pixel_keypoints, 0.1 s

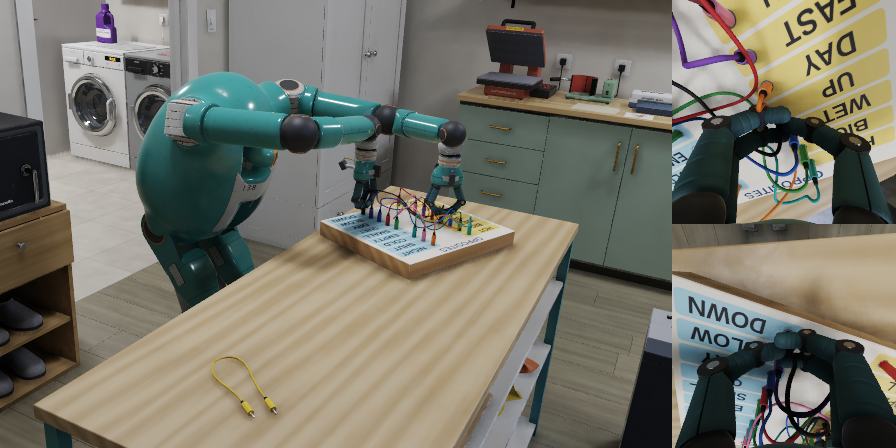R 77 -44 1942, -4 93 36, 47 -30 83, 0, tips 0 -7 128, 12 -1 127, -12 0 127. L 301 -25 1914, -6 93 36, 98 -1 18, 0, tips 0 7 129, 12 -2 129, -12 -1 129. Base. Camera 705, 6 -93 -35

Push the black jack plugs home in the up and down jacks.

R528422504524484503527481503t500506498i500500502m500499502 L610425500609485500600486499t500495497i500500500m500501500 B500500500
